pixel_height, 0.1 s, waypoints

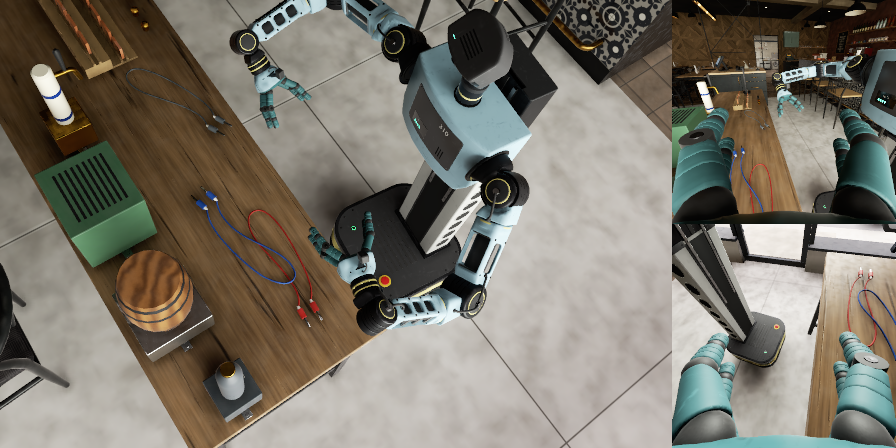R 36 1485 988, 58 63 -51, -66 0 -75, 112, tips 19 -66 131, 19 66 131, -19 66 131, -19 -66 131. L 160 1278 541, -34 7 94, 94 2 34, 112, tips 19 66 131, 19 -66 131, -19 -66 131, -19 66 131. Base. Camera 1683, 11 91 39, 99 -12 0

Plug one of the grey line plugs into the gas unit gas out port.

R288109199500500500500t500500500i500500500m500500500r500500500 L340228406500500500500 B503494501
